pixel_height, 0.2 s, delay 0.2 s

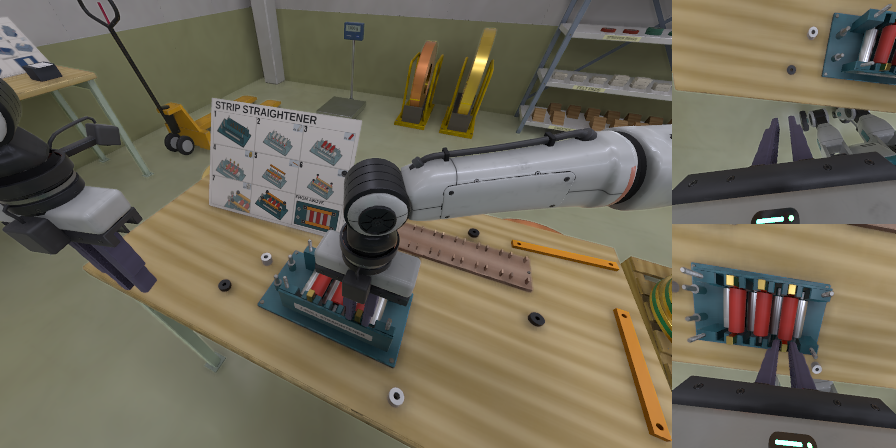R 40 424 199, 0 100 0, 91 0 -41, 18. L -302 339 211, 0 100 0, 99 0 -16, 18. Base. Camera 517, 0 72 70, 100 0 0

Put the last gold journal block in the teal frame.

R361303118500500500509 B500500500
